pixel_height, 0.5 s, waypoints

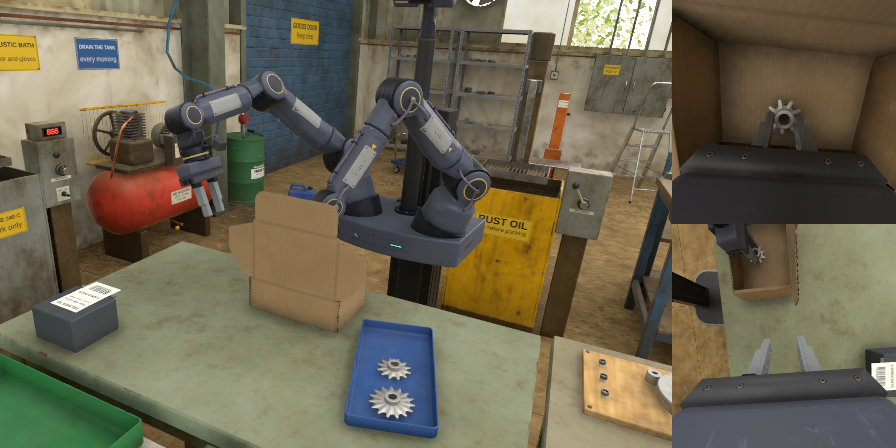R -278 390 1134, 31 94 -14, -42 1 -91, 36. L -15 581 1093, -8 98 -17, -90 0 43, 28. Base. Camera 612, 2 34 94, 100 -6 0

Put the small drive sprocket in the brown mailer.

R212208222 L316293026500500500515 B500500500
